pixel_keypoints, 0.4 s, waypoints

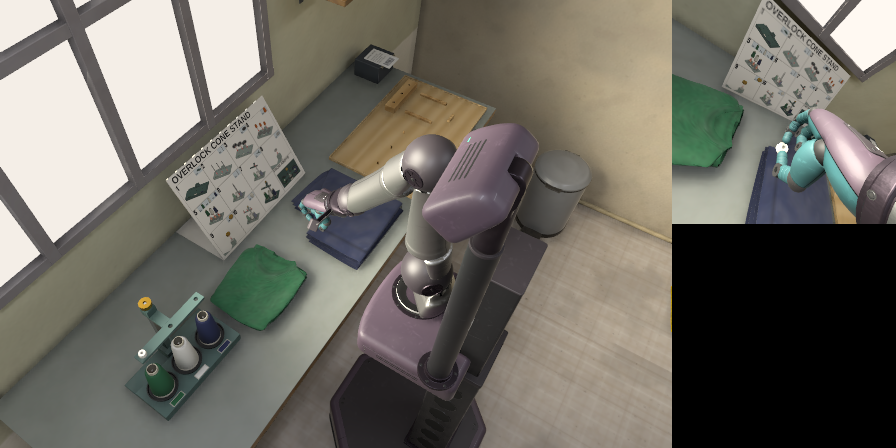R -59 -3 1483, -6 56 83, -69 -62 37, 5, tips 18 32 107, 19 60 108, 6 45 63, -10 42 56, -22 42 51. Base. Camera 1363, 1 -61 -79

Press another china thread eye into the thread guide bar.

R426504427431546432424541429t500507496i501491495m500500500r500500500l500500500 B500500500
